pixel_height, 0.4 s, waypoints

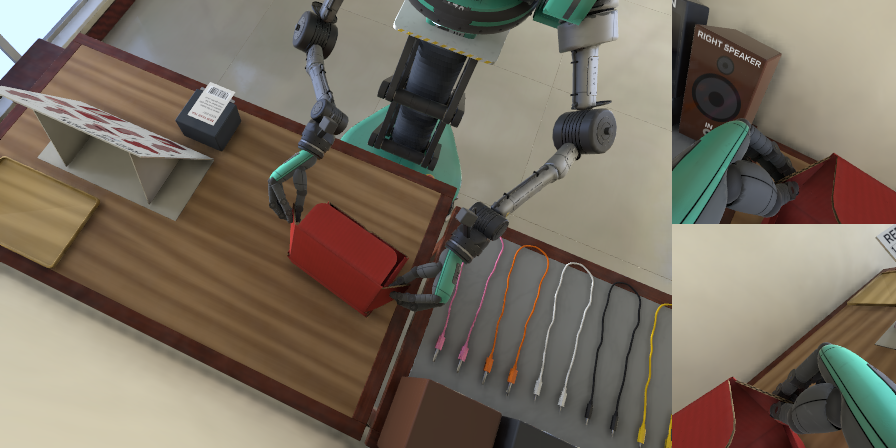R -66 797 300, 13 46 -88, -98 -5 -17, 0, tips 15 39 125, 21 52 126, 4 54 125, -13 53 122, -27 50 109. L 144 796 141, -88 45 -12, -10 6 99, 0, tips 15 -37 125, 20 -51 125, 4 -51 126, -13 -49 122, -27 -49 109. Base. Camera 975, 3 94 34, 100 -3 0

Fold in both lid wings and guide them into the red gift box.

R294218179502507498500t501516495i499494497m500498499r500497499l500500500 L392289181502490499500t501488496i500504498m501503499r501504498l500500500 B500500500
